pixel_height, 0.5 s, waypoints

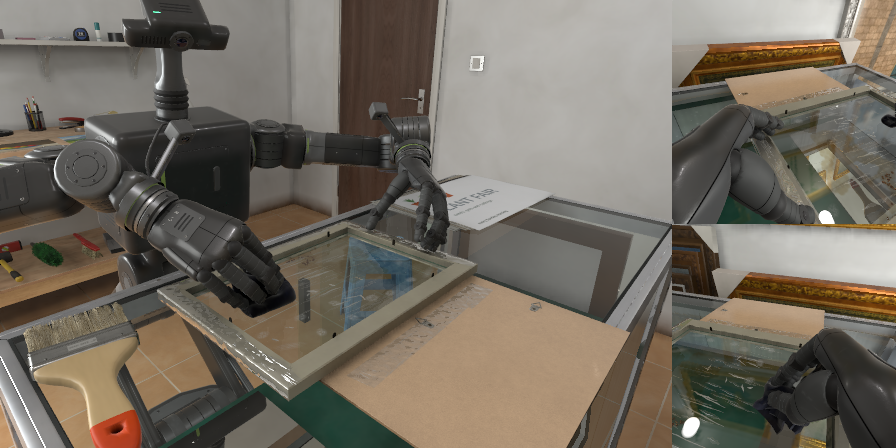R -78 255 470, 56 78 28, 66 -23 -71, 6, tips 16 34 125, 20 53 126, 6 56 127, -12 52 121, -27 49 109. L 96 259 640, -48 73 -49, -58 15 80, 96, tips 17 7 123, 21 -106 124, 4 -106 125, -13 -107 122, -28 -104 102. Camera 296, 0 36 93, 100 -1 0

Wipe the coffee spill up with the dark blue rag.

R268278039500500500494t503535483i499479490m499488494r500498499l500500500 L394232031501500500500t497499500r498503501
